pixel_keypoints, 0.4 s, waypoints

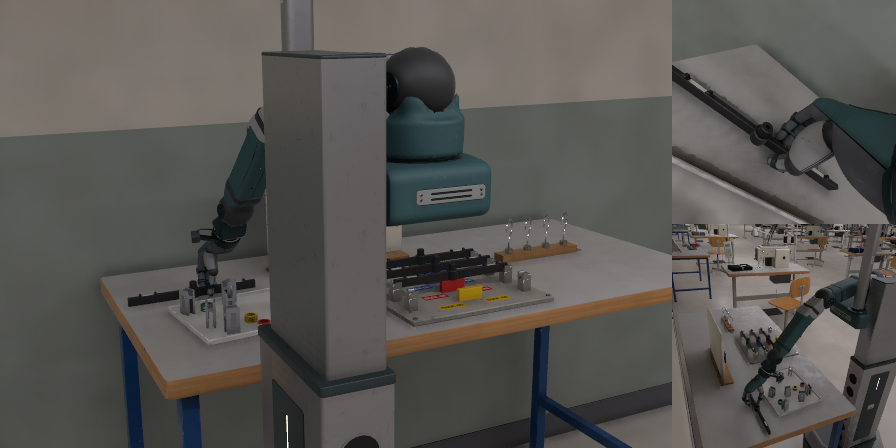R -297 147 1901, -9 98 18, -44 -20 88, 25, tips 15 26 124, 21 67 125, 4 67 125. Base. Camera 593, -1 -97 -23

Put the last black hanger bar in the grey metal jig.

R375518500374596503370590498t500506500i500496500m500494500 B500500500
